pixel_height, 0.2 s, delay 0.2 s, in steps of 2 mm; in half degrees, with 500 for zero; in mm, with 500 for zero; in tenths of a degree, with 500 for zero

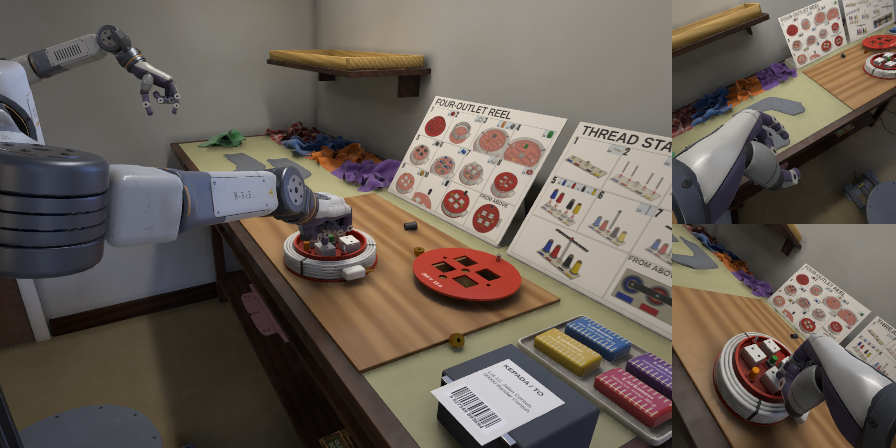R -21 355 756, 11 94 32, 55 -33 77, 0, tips 21 44 80, 17 49 125, 6 44 74, -10 40 66, -22 38 59. L -481 195 1263, 10 93 -36, -95 -2 -32, 27, tips 15 -14 124, 21 -77 125, 6 -34 76, -9 -32 67, -20 -34 61. Base. Camera 1225, 0 39 92, 100 0 0

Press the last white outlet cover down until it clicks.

R324234441500500500500t500500500i500496499m500500500r500499501l501500501 L162109515500500500499t500500500i500500500m500500500r500500501l501500501 B500500500
